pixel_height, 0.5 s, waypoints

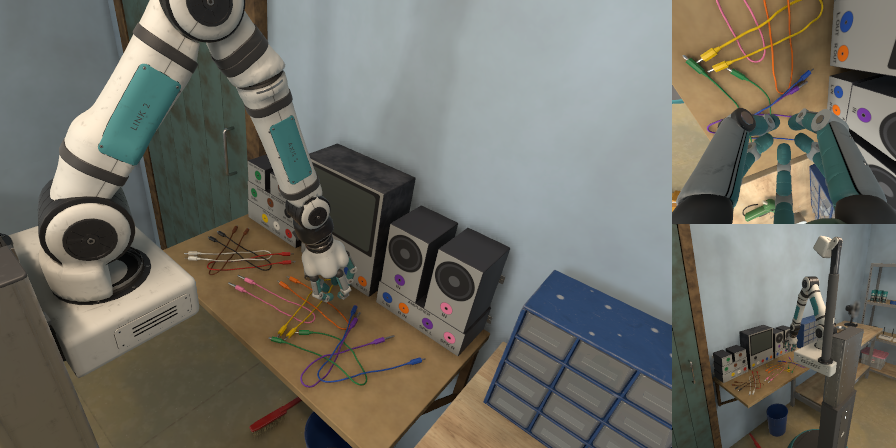R 43 683 765, 27 95 15, 93 -22 -30, 28, tips 0 -22 147, 21 -7 146, 13 18 146, -13 18 147, -21 -7 146. Base. Camera 853, 4 55 83, 100 -7 0

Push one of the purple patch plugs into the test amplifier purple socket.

R327292140481435508499t500500500i500500500m500500500r499500500l500500500 B500500500
